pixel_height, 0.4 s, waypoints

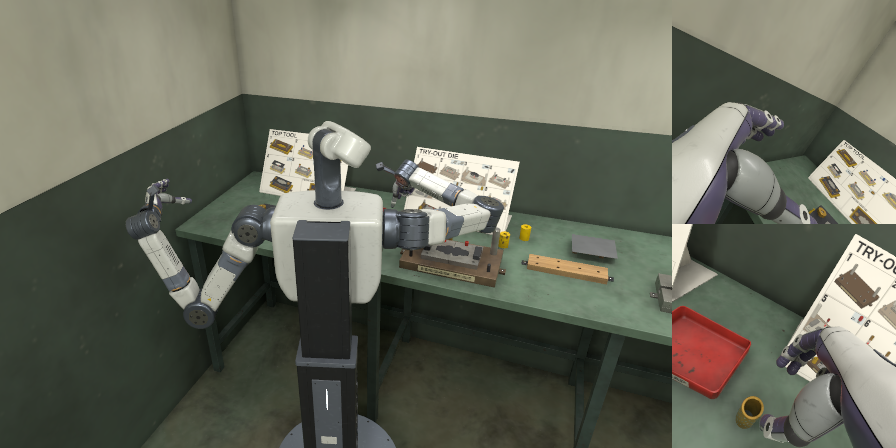R 208 924 1794, -23 96 16, 33 -8 94, 54, tips 15 12 124, 24 82 126, 6 81 126, -10 40 66, -21 39 60. L -534 721 1491, 56 23 79, 74 28 -61, 96, tips 15 12 123, 21 -106 124, 4 -106 125, -13 -107 122, -28 -104 102. Base. Camera 1075, -1 50 87, 100 3 0

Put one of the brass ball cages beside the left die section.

R391210097500507505499t500500500i500500500m500500500r500500499l500500499 L176191355 B500500500
